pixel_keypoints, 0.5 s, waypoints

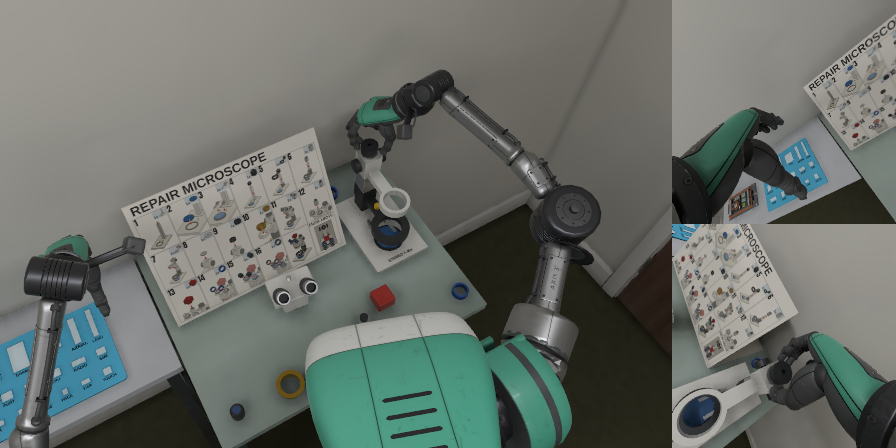R 74 -166 1288, -1 54 84, -92 -33 20, 41, tips 15 19 124, 24 75 125, 7 75 125, -9 40 65, -21 39 59. L -395 91 989, -2 54 84, 48 74 -47, 96, tips 15 12 123, 21 -106 124, 4 -106 125, -13 -107 122, -28 -104 102. Base. Camera 1229, 2 -54 -84

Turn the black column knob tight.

R537322500545381505522383494t500503500i500493500m499494500r500500501l500500500 L232526501 B500500500
